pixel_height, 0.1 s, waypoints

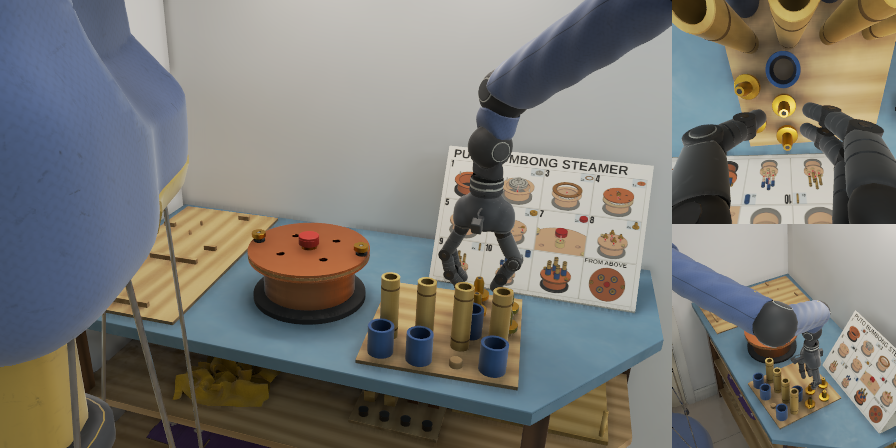R 273 602 1109, 1 100 0, -91 1 42, 46, tips 0 -35 177, 15 33 178, -15 34 178. Base. Camera 696, 0 40 92, 100 0 0

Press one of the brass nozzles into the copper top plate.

R477278095500500500499t500500500i500500500m500500500 B500500500
